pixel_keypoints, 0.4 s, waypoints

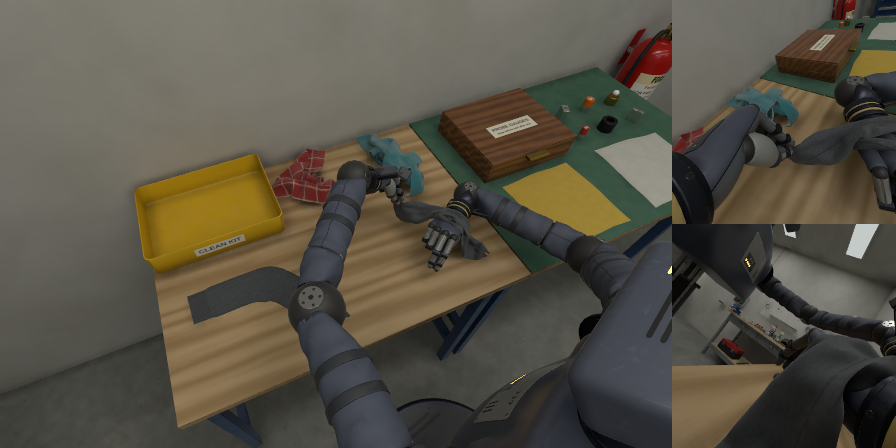R 244 98 931, -43 90 10, -34 -6 -94, 10, tips 15 35 124, 23 59 125, 6 59 125, -10 40 66, -22 39 60. L 161 -67 990, 42 60 68, -26 80 -54, 0, tips 14 -39 125, 23 -49 125, 4 -42 122, -10 -43 56, -22 -42 51. Base. Camera 875, -1 -59 -81

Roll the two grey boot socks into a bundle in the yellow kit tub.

R622492493600558490599558497t500500500i500500500m500500500r499500500l500499500 L547415502t503478491i497511495m501505497r500500500l500500500 B500500500
